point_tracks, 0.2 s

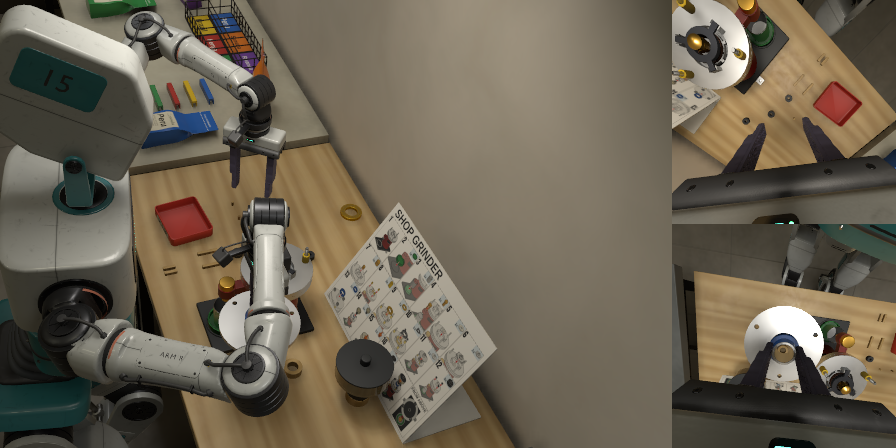R -144 168 1508, -12 70 70, -38 -69 62, 42. L -192 -87 1800, -11 71 70, -95 -28 13, 68. Base. Camera 1434, 12 -71 -70
0: (263.0, 269.5, 1.423)
1: (264.8, 323.2, 1.489)
2: (254.6, 298.9, 1.527)
10: (253.1, 144.2, 1.716)
11: (232.9, 179.7, 1.806)
12: (269.1, 190.3, 1.794)
base: (0.000, 0.000, 0.000)

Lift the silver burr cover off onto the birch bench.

0: (259.3, 294.7, 1.442)
1: (260.0, 344.9, 1.509)
2: (251.6, 324.4, 1.542)
10: (244.2, 141.3, 1.711)
11: (225.3, 175.6, 1.805)
12: (259.5, 189.1, 1.786)
